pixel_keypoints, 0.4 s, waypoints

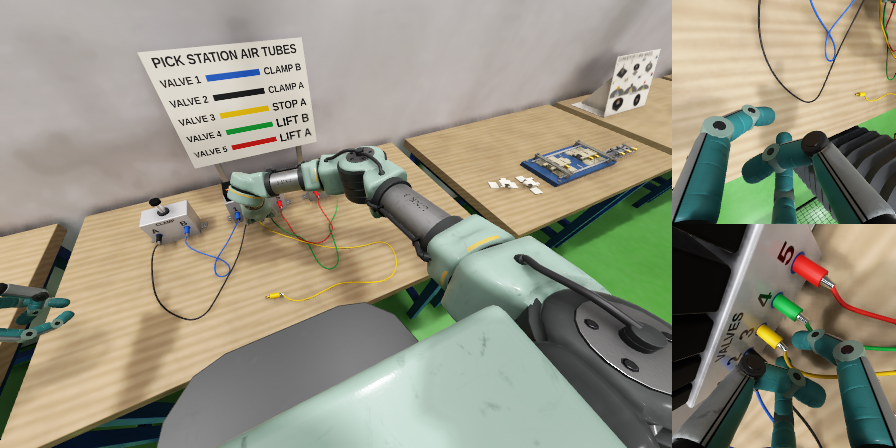R -255 -35 757, -20 20 96, 34 93 -13, 28, tips 0 28 102, 16 9 146, -17 9 147. L -525 157 432, 34 27 90, 58 -81 2, 28, tips 0 -28 103, 17 -9 146, -16 -9 146. Base. Head -23 50. Camera 610, 0 -64 -77

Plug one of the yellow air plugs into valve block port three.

R421469475421472477427497477t500500500i500501500m499500500 L125627500t500500500i500500500m499500500 B500500500
